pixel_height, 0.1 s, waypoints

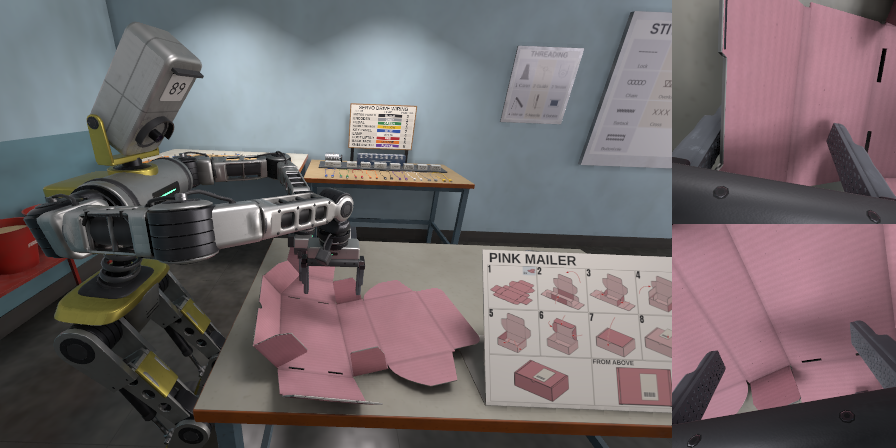R 6 410 592, 1 100 3, -100 1 0, 110. L -79 476 777, 0 100 -7, 4 -7 -100, 80. Base. Camera 541, 1 39 92, 100 -4 0

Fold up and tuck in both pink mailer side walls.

R331284139500500500500 L306264080491496500494 B500500500
